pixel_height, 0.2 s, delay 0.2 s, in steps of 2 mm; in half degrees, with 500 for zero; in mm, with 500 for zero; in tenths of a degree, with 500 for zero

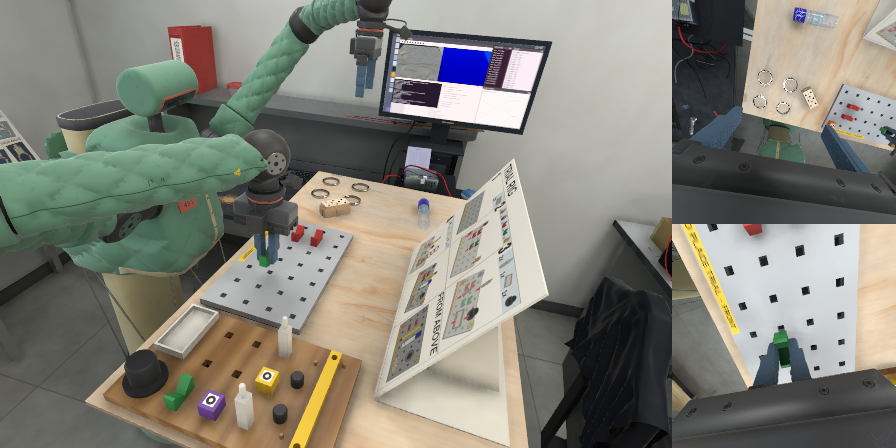R -109 435 583, -1 100 -1, 95 0 -32, 15. L 87 180 986, 0 100 0, -27 0 -96, 110. Base. Camera 1581, 3 52 85, 100 -6 0

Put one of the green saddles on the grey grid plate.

R278244566501500500492 L364087701
